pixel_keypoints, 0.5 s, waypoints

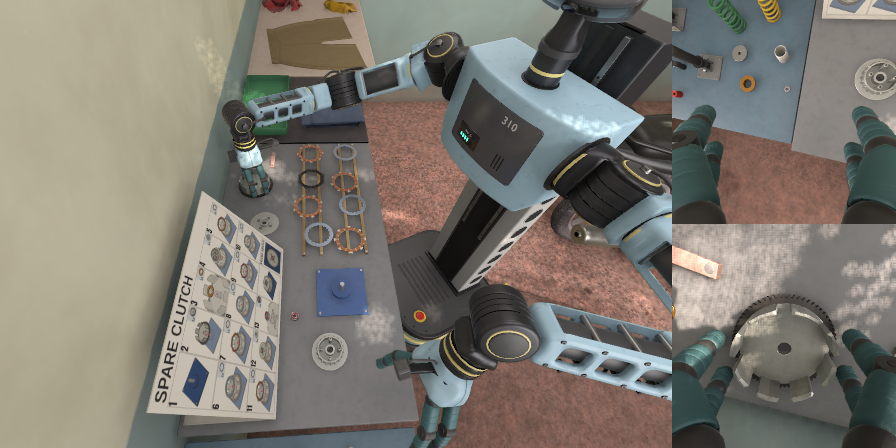R -252 -139 970, -3 58 81, 41 75 -52, 99, tips 19 -58 131, 19 58 131, -19 58 131, -19 -57 131. L 110 280 491, -39 74 54, -22 -65 73, 112, tips 19 66 131, 19 -66 131, -19 -66 131, -19 66 131. Base. Camera 1450, 4 -58 -81

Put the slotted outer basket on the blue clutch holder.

R411387500414416495423448505t500511500i500492500m500490500r500508500 L613707500r500500500 B500500500
